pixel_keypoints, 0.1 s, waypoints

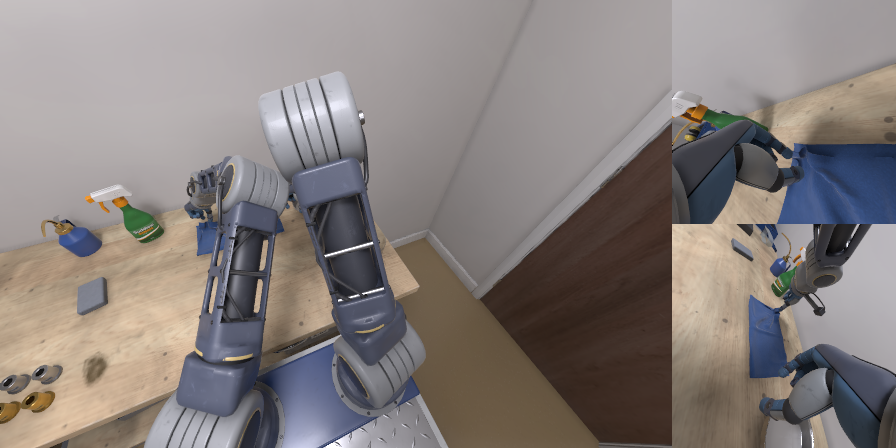R -131 -51 746, 0 66 75, -93 -28 24, 21, tips 12 16 104, 12 63 105, 5 36 62, -8 34 56. L -451 -21 829, -1 65 76, 95 24 -20, 7, tips 13 -26 105, 13 -53 105, 5 -36 62, -8 -34 55. Camera 682, 0 -66 -75

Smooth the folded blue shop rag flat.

R453428493467478492452472495t500500500i500500500m500500500r500500499 L358459526377498524368494524t500500500i500500500m500500499r500500500
